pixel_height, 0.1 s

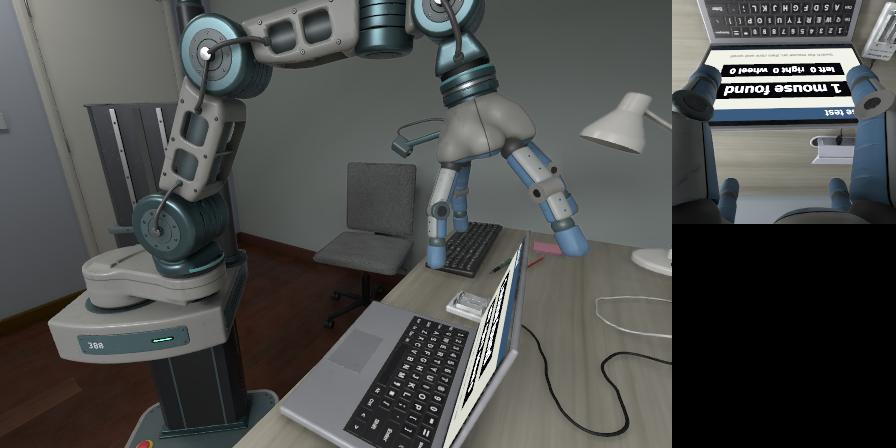R 201 138 369, 28 95 -15, 94 -24 24, 160, tips 0 -93 158, 93 0 158, 0 93 158, -93 0 158. Camera 418, -1 32 95, 100 3 0

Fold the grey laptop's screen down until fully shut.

R515242266497500499500t500500500i500500500m500500500r500500500
